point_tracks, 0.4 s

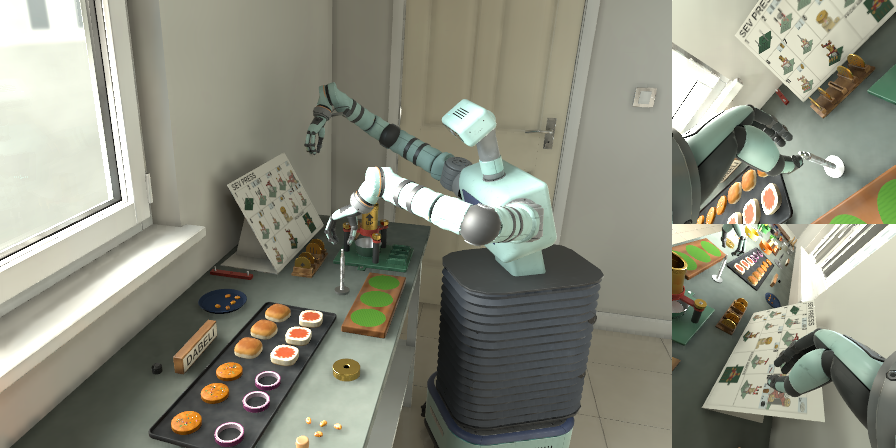R -70 -253 1885, -2 93 36, -57 29 -77, 13, tips 13 27 104, 18 53 105, 3 53 105. L 18 44 1484, -1 93 36, 96 11 -24, 24, tips 13 -21 104, 18 -57 105, 3 -58 105. Base. Camera 1531, 1 -93 -36
0: (314.8, 114.5, 1.842)
1: (317.7, 148.6, 1.898)
2: (311.8, 150.4, 1.872)
3: (0.013, 0.027, 0.104)
4: (0.018, 0.053, 0.105)
5: (0.003, 0.053, 0.105)
10: (342.3, 197.1, 1.441)
11: (349.4, 240.2, 1.479)
12: (333.7, 238.3, 1.490)
13: (0.013, -0.021, 0.104)
14: (0.018, -0.057, 0.105)
15: (0.003, -0.058, 0.105)
base: (0.000, 0.000, 0.000)

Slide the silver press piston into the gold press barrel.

0: (314.8, 114.5, 1.842)
1: (317.7, 148.6, 1.898)
2: (311.9, 150.4, 1.872)
3: (0.013, 0.026, 0.104)
5: (0.003, 0.052, 0.105)
10: (342.6, 201.5, 1.447)
11: (350.0, 244.3, 1.484)
12: (333.7, 242.4, 1.495)
13: (0.013, -0.020, 0.105)
14: (0.018, -0.059, 0.105)
